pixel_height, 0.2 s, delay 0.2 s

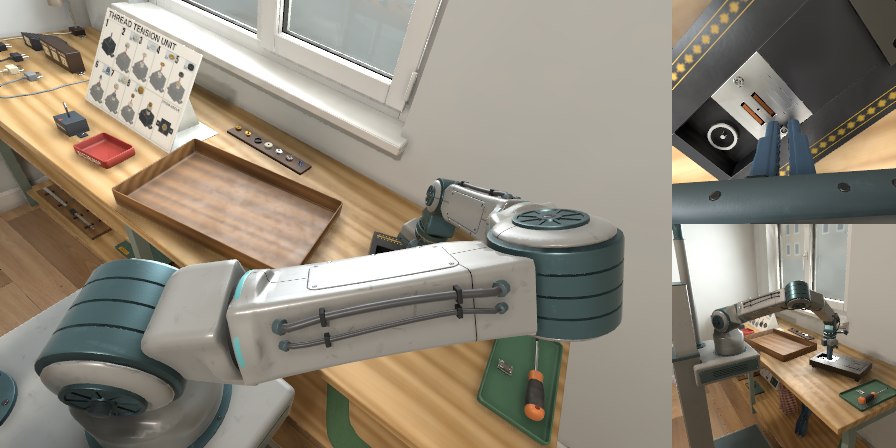R 286 595 490, 0 100 0, 64 0 -77, 7. Base. Camera 662, 13 69 71, 98 -18 0

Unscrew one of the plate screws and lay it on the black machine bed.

R411267078500466501493 B500500500
